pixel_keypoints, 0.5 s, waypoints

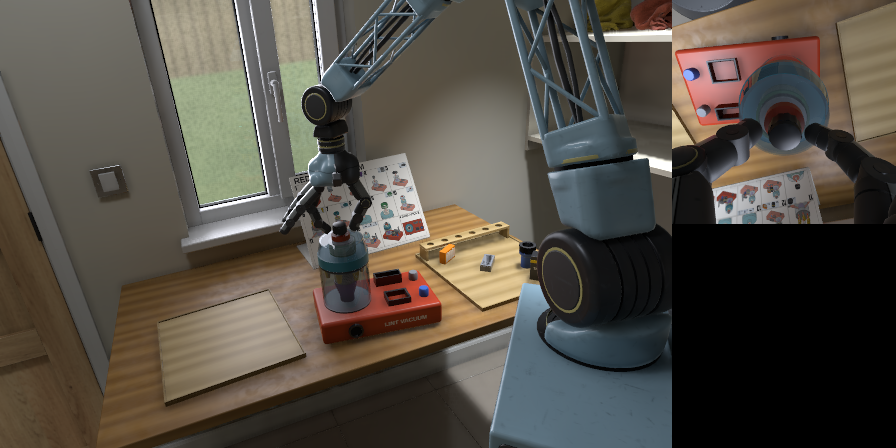R 8 -1 1073, 10 91 41, -99 10 1, 41, tips 0 -34 176, 30 125 157, 0 31 178, -30 124 157. Base. Camera 699, -10 -91 -40

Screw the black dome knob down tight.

R497425501509491519496505482t500500500i500500500m500500500r500500500 B500500500
